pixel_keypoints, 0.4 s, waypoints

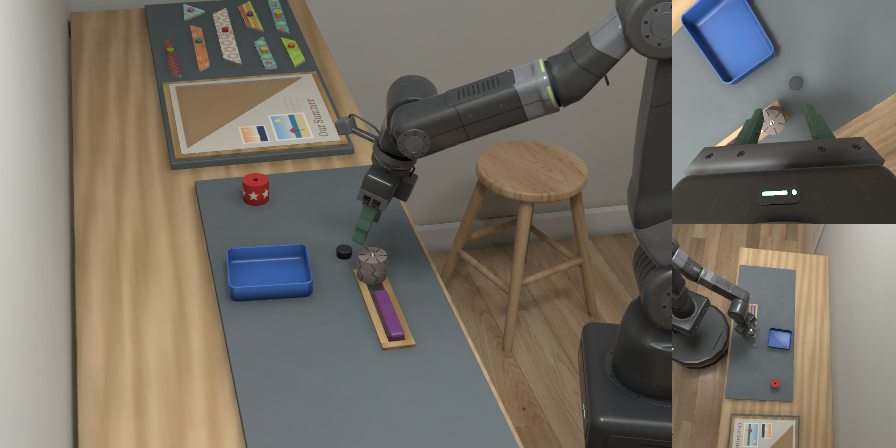R 49 1 1756, -28 76 58, 34 -49 80, 60. Camera 1047, 1 -84 -54

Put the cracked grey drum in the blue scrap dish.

R588442485545543485556503486
